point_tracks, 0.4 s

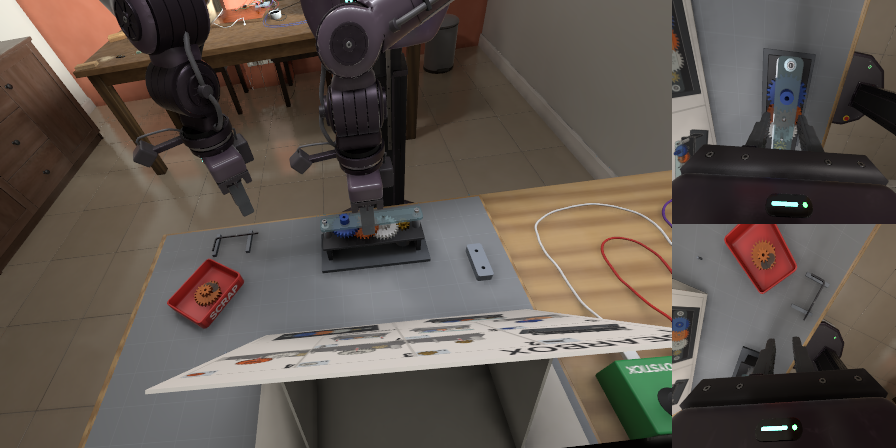R -161 -37 562, 14 65 75, -53 -59 61, 24. L 53 -11 567, 14 66 74, -6 -74 67, 38. Base. Camera 523, -14 -65 -74
0: (212.6, 143.8, 0.473)
1: (246.3, 208.9, 0.549)
2: (237.2, 195.0, 0.576)
10: (360.1, 161.6, 0.478)
11: (363.8, 204.9, 0.586)
12: (367.8, 229.3, 0.547)
base: (0.000, 0.000, 0.000)

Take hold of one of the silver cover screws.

0: (212.6, 143.8, 0.473)
1: (246.2, 208.9, 0.549)
2: (237.2, 195.0, 0.576)
10: (371.1, 144.2, 0.454)
11: (367.9, 193.4, 0.563)
12: (383.1, 215.5, 0.525)
